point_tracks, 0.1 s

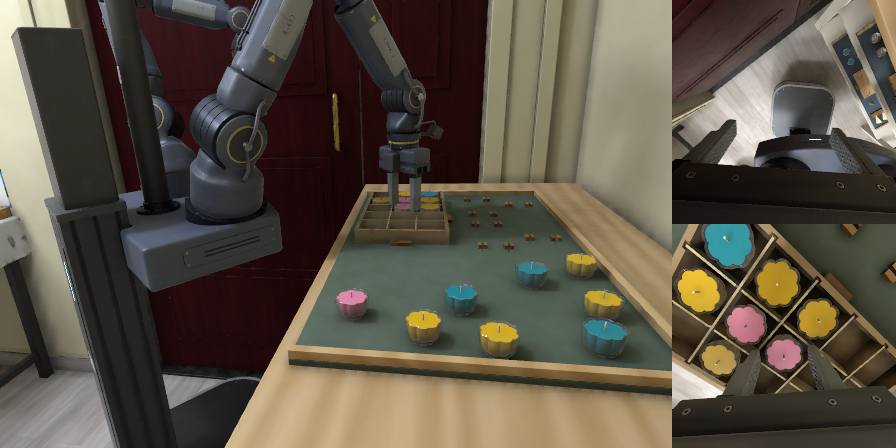R 150 -48 951, 6 95 32, 56 24 -80, 55. L -233 -315 1190, 5 95 32, 63 22 -74, 110. Base. Camera 1166, -5 -95 -32
0: (402.8, 146.6, 0.912)
1: (391.8, 197.9, 0.981)
2: (415.1, 204.5, 0.921)
10: (245.7, 62.9, 1.152)
11: (262.7, 109.6, 1.142)
12: (239.8, 108.7, 1.239)
base: (0.000, 0.000, 0.000)

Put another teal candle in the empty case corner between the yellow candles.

0: (402.8, 141.8, 0.909)
1: (391.7, 193.5, 0.977)
2: (415.1, 199.9, 0.918)
10: (245.6, 62.9, 1.152)
11: (262.6, 109.6, 1.142)
12: (239.7, 108.7, 1.238)
